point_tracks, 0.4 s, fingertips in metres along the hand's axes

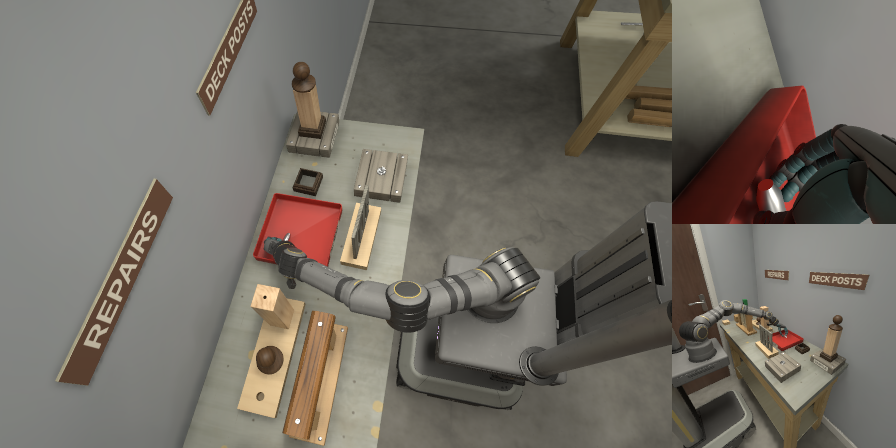R -161 63 1194, 26 -9 96, -93 -29 23, 19, tips 13 23 104, 18 55 105, 3 54 105. Base. Camera 1879, -8 -45 -89
0: (264.7, 250.0, 1.078)
1: (287.7, 245.8, 1.189)
2: (276.0, 241.9, 1.198)
3 thumb: (0.013, 0.023, 0.104)
4 index: (0.018, 0.055, 0.105)
5 middle: (0.003, 0.054, 0.105)
base: (0.000, 0.000, 0.000)

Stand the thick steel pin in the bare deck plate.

0: (264.7, 250.0, 1.079)
1: (285.0, 244.9, 1.192)
2: (278.9, 242.9, 1.197)
3 thumb: (0.013, 0.027, 0.104)
4 index: (0.018, 0.051, 0.105)
5 middle: (0.003, 0.051, 0.105)
